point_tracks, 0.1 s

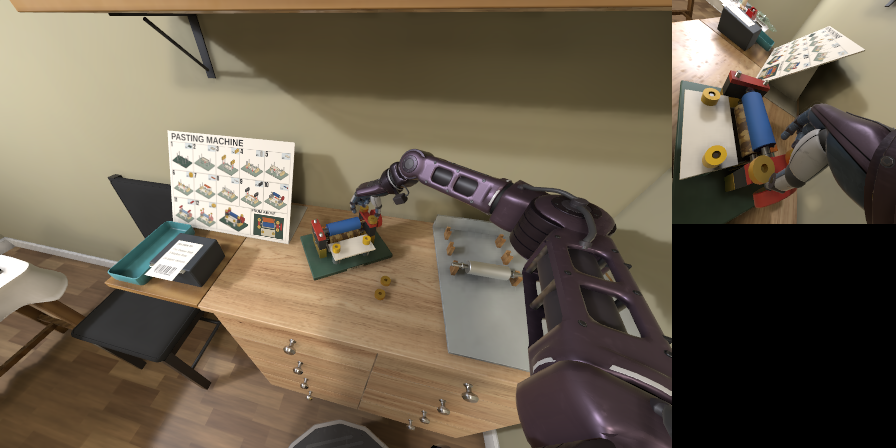R 78 -31 638, -6 71 70, -90 -35 27, 36, tips 7 2 104, 13 65 105, 6 36 62, -8 34 55, -18 33 50. Base. Camera 525, 0 -73 -68
0: (369.4, 176.0, 0.554)
1: (371.5, 215.4, 0.631)
2: (353.1, 208.9, 0.646)
3: (0.007, 0.002, 0.104)
4: (0.013, 0.065, 0.105)
5: (0.006, 0.036, 0.062)
6: (-0.008, 0.034, 0.055)
7: (-0.018, 0.033, 0.050)
base: (0.000, 0.000, 0.000)

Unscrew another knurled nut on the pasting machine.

0: (365.7, 177.6, 0.549)
1: (366.0, 216.4, 0.627)
2: (351.9, 211.3, 0.639)
3: (0.010, 0.016, 0.104)
5: (0.006, 0.036, 0.063)
